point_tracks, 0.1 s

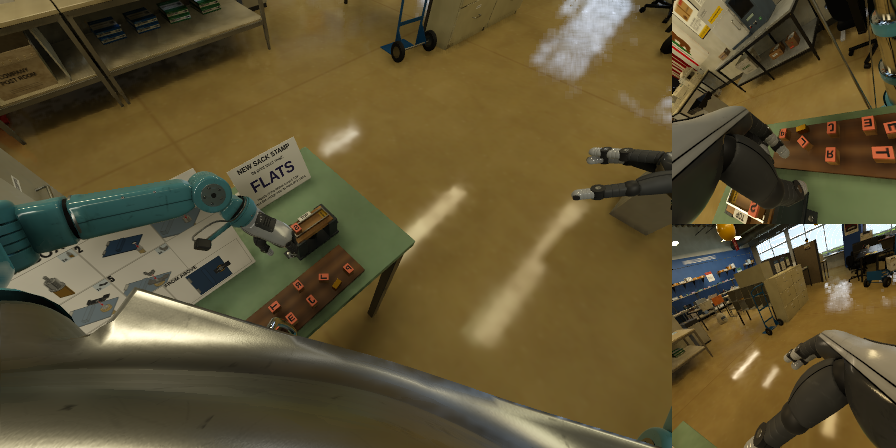R 410 -81 442, -67 -17 72, 64 -63 45, 96, tips 15 -12 123, 21 106 124, 4 106 125. L -132 69 652, -1 53 85, -99 -11 6, 21, tips 15 -22 124, 15 -73 125, 6 -43 74. Base. Head 16 57. Camera 727, 0 -54 -84
0: (713.4, 175.7, 0.356)
1: (581.0, 193.4, 0.416)
2: (596.8, 154.0, 0.468)
3: (0.015, -0.012, 0.123)
4: (0.021, 0.106, 0.124)
5: (0.004, 0.106, 0.125)
10: (269.9, 225.3, 0.550)
11: (271.1, 250.9, 0.653)
12: (288.1, 252.9, 0.650)
13: (0.015, -0.022, 0.124)
14: (0.015, -0.073, 0.125)
15: (0.006, -0.043, 0.074)
base: (0.000, 0.000, 0.000)
head: (0.274, 1.001)

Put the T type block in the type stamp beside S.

0: (713.5, 175.6, 0.356)
1: (580.9, 193.4, 0.416)
2: (596.8, 154.0, 0.468)
10: (264.2, 245.8, 0.544)
11: (266.3, 271.0, 0.643)
12: (284.1, 268.4, 0.647)
14: (0.015, -0.072, 0.125)
15: (0.006, -0.044, 0.073)
head: (0.275, 0.999)
